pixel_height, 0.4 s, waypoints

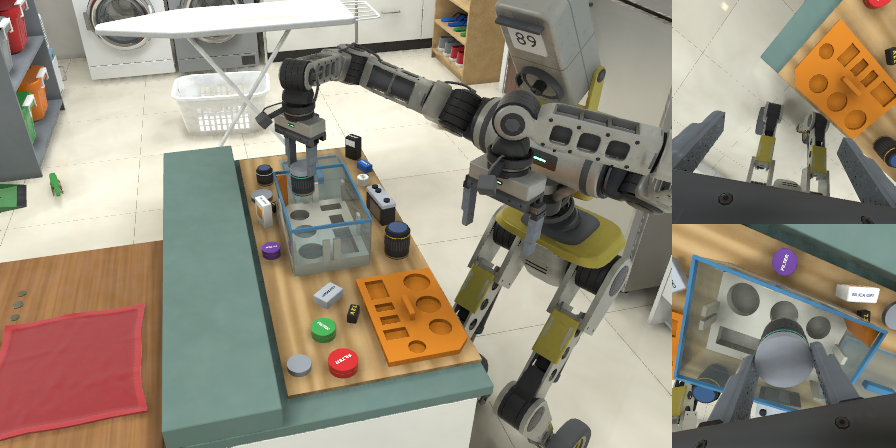R -86 656 1187, 0 100 0, -73 0 68, 51. L 258 588 829, 0 100 0, -67 0 74, 110. Base. Camera 871, -1 56 83, 100 2 0

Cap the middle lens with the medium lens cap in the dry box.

R302192144500500500487 L497231283
